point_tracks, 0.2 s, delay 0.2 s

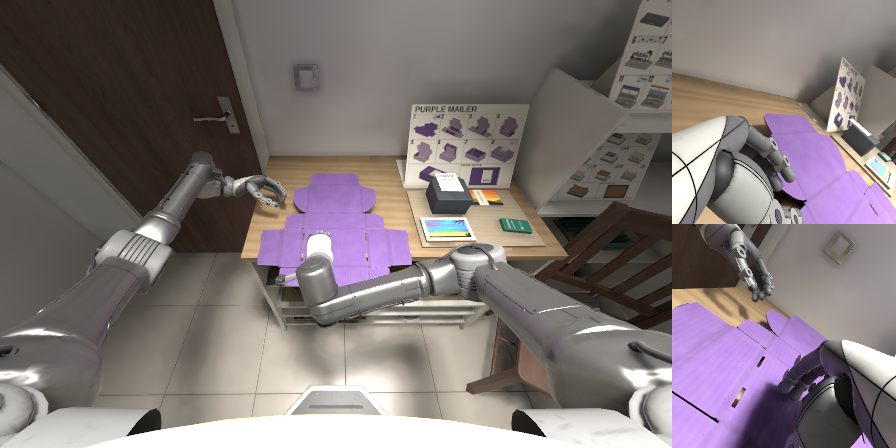R -57 99 737, 0 40 91, 0 -91 40, 64, tips 12 11 134, 25 91 135, 7 91 135, -11 91 131. L -193 -83 810, 81 59 3, -43 63 -64, 27, tips 15 -29 134, 25 -72 135, 6 -72 135, -11 -73 131. Base. Head 0 50. Camera 1471, 0 -64 -77
0: (313.0, 242.4, 0.628)
1: (315.9, 269.0, 0.720)
2: (316.7, 242.3, 0.754)
3: (0.012, 0.011, 0.134)
4: (0.025, 0.091, 0.135)
5: (0.007, 0.091, 0.135)
6: (-0.011, 0.091, 0.131)
10: (248.1, 177.0, 0.806)
11: (273.4, 202.2, 0.795)
12: (281.5, 194.3, 0.825)
13: (0.015, -0.029, 0.134)
14: (0.025, -0.072, 0.135)
15: (0.006, -0.072, 0.135)
16: (-0.011, -0.073, 0.131)
base: (0.000, 0.000, 0.000)
head: (0.002, 0.871)

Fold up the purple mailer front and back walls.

0: (312.4, 259.4, 0.619)
1: (316.1, 271.8, 0.734)
2: (316.3, 244.0, 0.743)
10: (248.1, 177.0, 0.806)
11: (273.3, 202.2, 0.795)
12: (281.5, 194.3, 0.825)
head: (0.005, 0.870)
